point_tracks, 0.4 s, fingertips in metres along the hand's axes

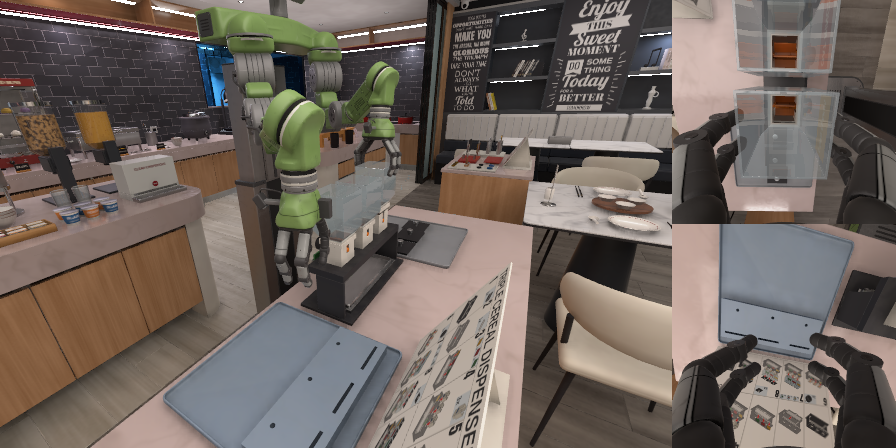R -55 80 554, 3 92 39, 31 -38 87, 58, tips 19 -37 146, 18 37 147, -18 37 146, -18 -37 147. L 124 -167 929, -3 95 30, -85 -18 50, 90, tips 18 55 148, 18 -52 147, -18 -52 147, -18 54 147. Base. Camera 559, -3 -92 -39
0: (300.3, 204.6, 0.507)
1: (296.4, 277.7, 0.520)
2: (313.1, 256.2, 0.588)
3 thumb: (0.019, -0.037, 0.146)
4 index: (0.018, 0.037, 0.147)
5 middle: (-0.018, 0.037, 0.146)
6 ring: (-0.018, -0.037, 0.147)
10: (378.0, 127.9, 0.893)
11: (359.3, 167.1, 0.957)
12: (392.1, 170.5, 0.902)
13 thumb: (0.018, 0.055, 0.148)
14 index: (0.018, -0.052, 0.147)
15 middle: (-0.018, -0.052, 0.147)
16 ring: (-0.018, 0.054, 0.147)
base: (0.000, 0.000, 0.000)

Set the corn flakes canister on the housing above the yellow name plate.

0: (300.0, 204.7, 0.507)
1: (296.1, 277.9, 0.520)
2: (312.9, 256.3, 0.588)
4 index: (0.018, 0.038, 0.146)
10: (378.4, 131.0, 0.896)
11: (361.6, 170.0, 0.956)
12: (389.8, 173.3, 0.909)
13 thumb: (0.018, 0.040, 0.148)
14 index: (0.018, -0.023, 0.145)
15 middle: (-0.018, -0.026, 0.146)
16 ring: (-0.018, 0.022, 0.145)
